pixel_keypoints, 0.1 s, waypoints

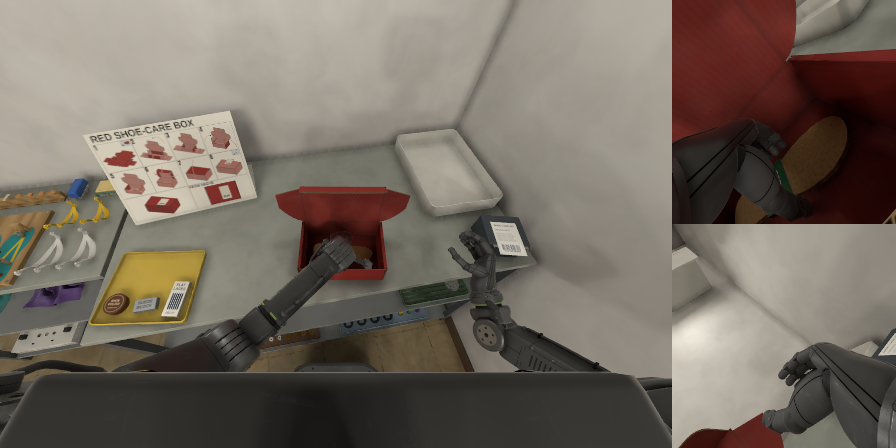R 291 45 570, -71 -68 19, 70 -68 19, 40, tips 12 13 105, 17 66 105, 3 66 105, -11 66 102, -23 67 92. L 29 88 774, 0 54 84, -15 83 -53, 65, tips 13 0 105, 17 -78 105, 3 -77 105, -11 -77 102, -23 -78 91. Base. Head 0 56. Camera 713, 0 -56 -83

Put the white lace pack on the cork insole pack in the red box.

R665582498614543499631513501t500500500i500500500m500500500r500501500l500500500 L510510491506555496510524489t500500500i500500500m500500500r500500500l500499500 B500499500 E501500
